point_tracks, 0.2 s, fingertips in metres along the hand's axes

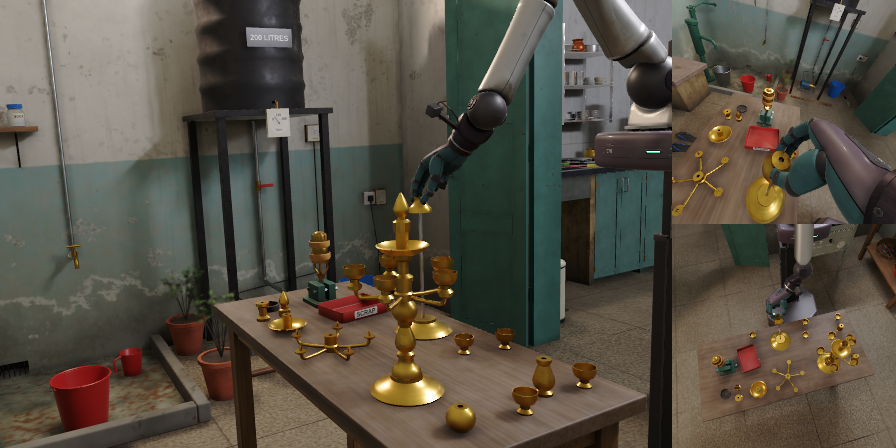R 190 -58 1329, -35 94 2, -30 -13 95, 23, tips 17 28 124, 23 66 125, 7 67 124, -10 43 56, -22 42 51. Base. Camera 462, -5 -99 -15
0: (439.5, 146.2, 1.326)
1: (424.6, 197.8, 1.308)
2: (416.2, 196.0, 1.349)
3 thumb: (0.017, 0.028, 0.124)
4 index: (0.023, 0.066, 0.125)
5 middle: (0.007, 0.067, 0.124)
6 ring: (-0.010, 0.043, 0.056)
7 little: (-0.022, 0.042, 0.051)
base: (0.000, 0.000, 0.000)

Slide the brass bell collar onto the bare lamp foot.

0: (439.9, 177.4, 1.334)
1: (423.7, 228.6, 1.323)
2: (418.1, 226.8, 1.351)
3 thumb: (0.018, 0.041, 0.121)
4 index: (0.022, 0.058, 0.123)
5 middle: (0.006, 0.061, 0.123)
6 ring: (-0.010, 0.043, 0.055)
